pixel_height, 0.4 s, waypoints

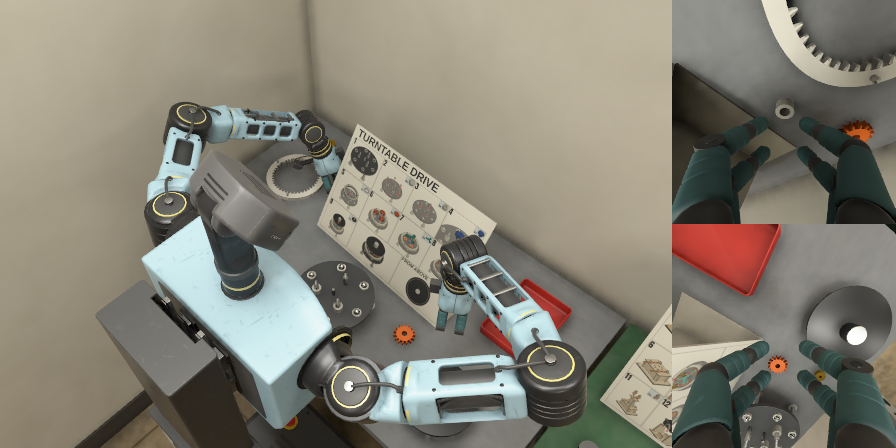R 194 1158 649, 0 100 0, -25 0 -97, 30, tips 19 -23 131, 19 23 131, -19 23 131, -19 -23 131. L -33 1265 1120, 34 94 0, 0 0 100, 31, tips 18 23 131, 19 -24 131, -19 -23 131, -19 23 131. Base. Camera 1310, -3 79 61, 100 4 0

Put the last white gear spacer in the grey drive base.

R450317152500500500501t500500500i500500500m500500500r500500500 L341188023500500500499t500501500i500500500m500500500r500500500 B500500500
